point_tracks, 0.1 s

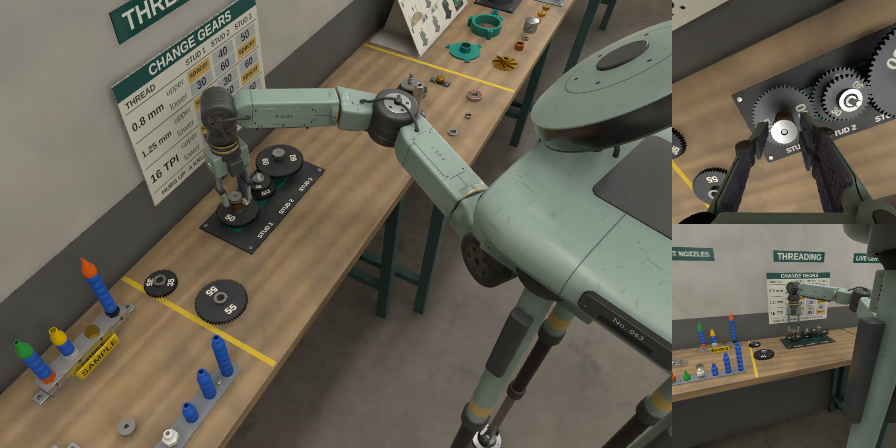R -238 -69 1284, 0 65 76, 80 -45 39, 39. Base. Camera 1015, 0 -65 -76
0: (226.0, 155.2, 1.193)
1: (222.5, 198.9, 1.272)
2: (244.6, 188.0, 1.296)
base: (0.000, 0.000, 0.000)

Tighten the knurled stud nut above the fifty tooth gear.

0: (226.0, 155.2, 1.193)
1: (226.6, 201.8, 1.267)
2: (240.5, 185.4, 1.302)
